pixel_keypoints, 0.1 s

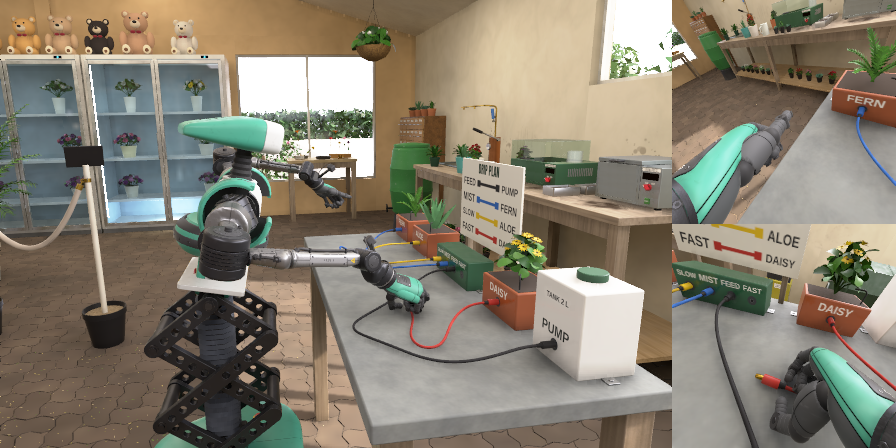R 186 221 1222, 8 80 60, 100 -8 -3, 12, tips 17 28 106, 17 66 107, 7 43 74, -10 41 66, -22 39 60. L 9 -53 1956, 35 94 3, -44 19 -88, 0, tips 65 -96 80, 22 -56 84, 5 -57 88, -12 -53 84, -29 -50 73. Base. Camera 1324, -2 -98 -21

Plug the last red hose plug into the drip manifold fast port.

R570575500565625500574624500t500505500i500495500m500500500r500500499l500500500 Lt500500500i500499500m500500500r500500500l500501500 B500500500
